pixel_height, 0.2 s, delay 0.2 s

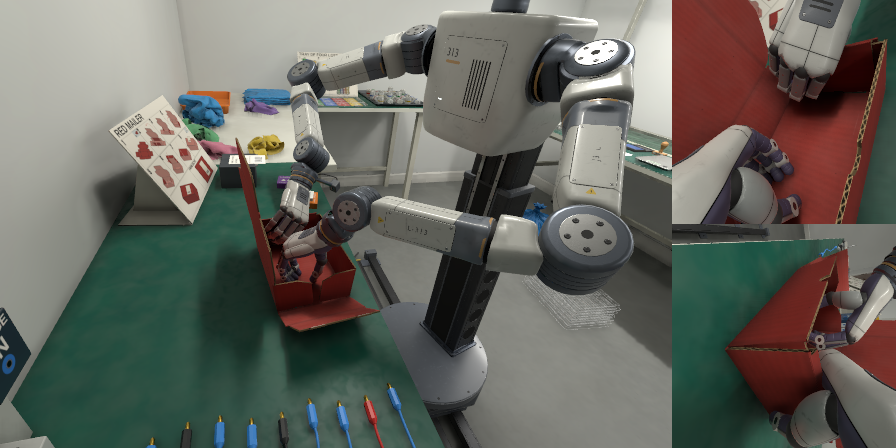R -113 474 701, -60 79 -16, 33 6 -94, 5, tips 15 36 124, 20 55 124, 4 56 125, -13 56 121, -27 55 109. L -38 478 571, 0 100 0, 95 0 -32, 22, tips 15 -27 124, 21 -64 125, 4 -64 125, -12 -65 122, -28 -67 109. Base. Camera 496, 3 52 85, 100 -6 0

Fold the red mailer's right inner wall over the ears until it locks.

R278240011493500519495t504515495i500488495m500495498r500499500l500500500 L304279003500500500484t502493500i500500500m499500500r500499500l500499500 B500500500
